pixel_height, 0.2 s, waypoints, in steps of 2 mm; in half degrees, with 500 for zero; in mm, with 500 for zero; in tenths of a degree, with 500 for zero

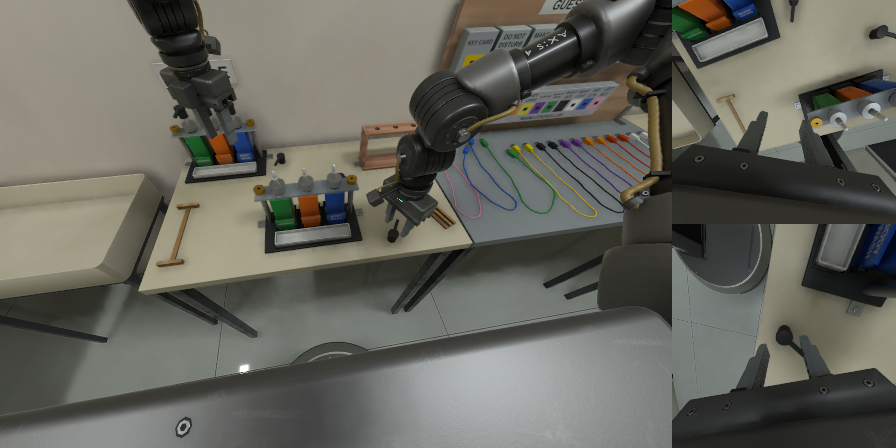R 151 449 321, 0 100 0, -59 0 81, 43. L -246 278 436, 0 100 0, 93 0 -37, 45. Base. Camera 1316, 0 81 58, 100 0 0

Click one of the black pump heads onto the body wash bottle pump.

R396224432500454500500 L209129520500452501500 B500500500
